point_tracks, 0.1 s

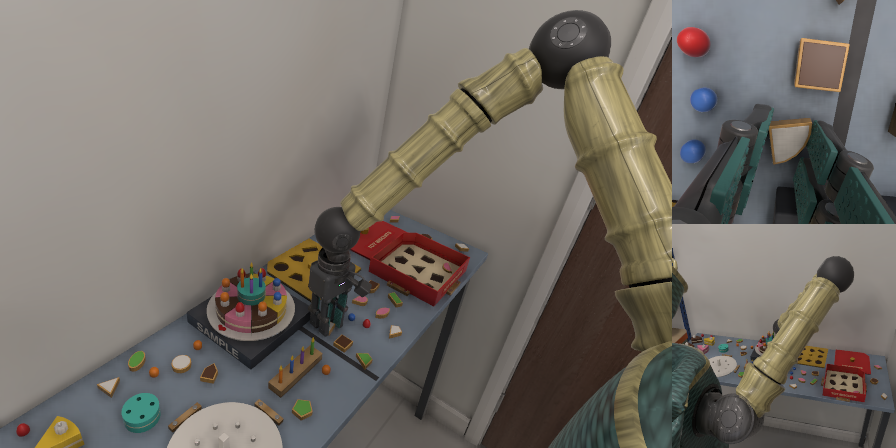R -19 205 967, -10 84 53, -73 30 -61, 28. Base. Camera 714, 10 -84 -53
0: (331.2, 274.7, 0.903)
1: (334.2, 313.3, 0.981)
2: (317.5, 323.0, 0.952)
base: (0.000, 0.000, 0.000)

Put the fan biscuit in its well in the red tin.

0: (331.6, 272.4, 0.898)
1: (329.8, 314.0, 0.968)
2: (322.8, 318.0, 0.956)
